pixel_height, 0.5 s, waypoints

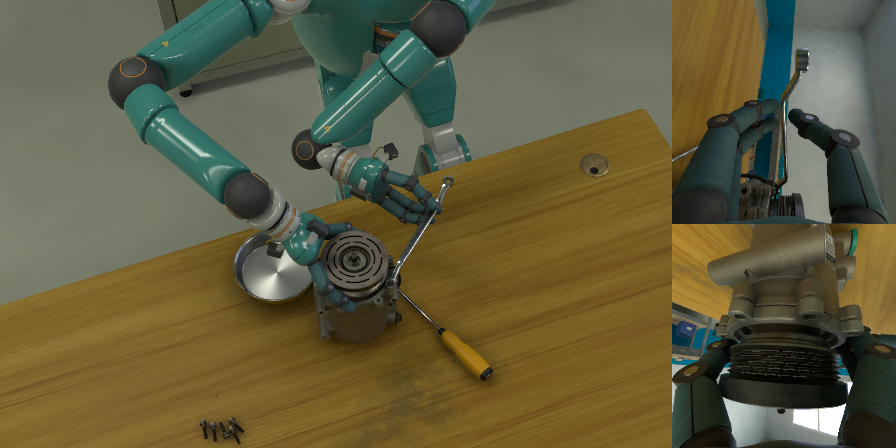R -38 1575 945, 68 70 -20, 18 10 98, 108, tips 0 -62 146, 12 64 147, -12 63 147. L 91 1562 1065, 85 5 -52, 5 -100 -2, 10, tips 0 14 146, 12 -14 147, -12 -14 147. Camera 1729, -4 83 55, 100 4 0

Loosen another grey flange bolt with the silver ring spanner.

R353275151501500501485t500533500i500487502m500455499 L429206172500500500490t500489497i500509498m500509498
